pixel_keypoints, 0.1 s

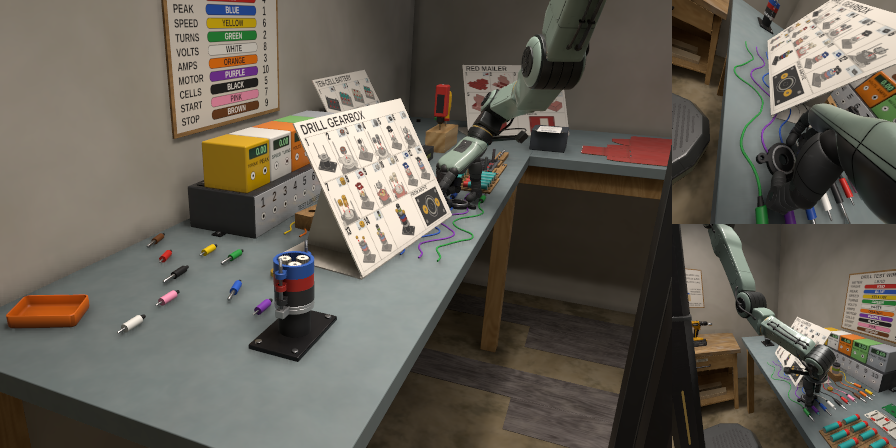R 306 -50 1450, -1 94 34, -87 16 -47, 30, tips 21 22 132, 22 90 132, 8 53 85, -13 48 76. Base. Camera 443, 1 -94 -34

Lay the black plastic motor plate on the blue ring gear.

R624393498626461496616465500t500504499i501496499m500500496r500500497 B500500500
